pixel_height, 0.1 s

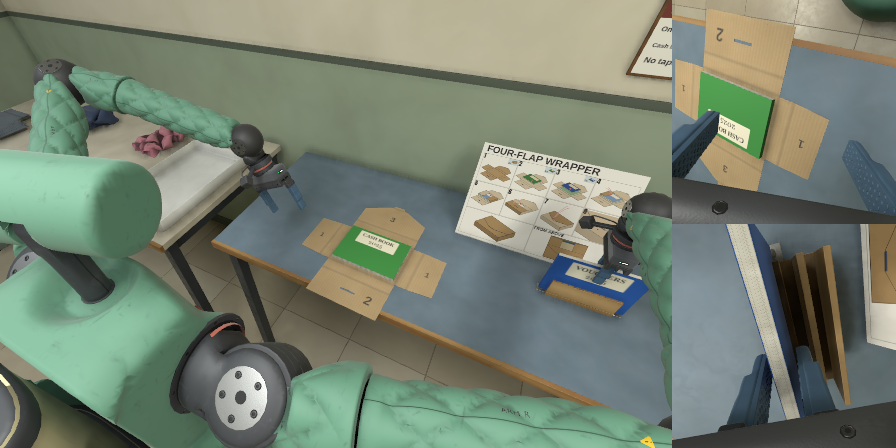R 630 706 516, 0 100 0, 47 0 88, 23. L -165 630 726, 41 88 -23, -77 47 44, 110. Base. Camera 830, -3 70 72, 100 4 0

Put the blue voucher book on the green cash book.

R598274124500500500477 L286205199 B500500500
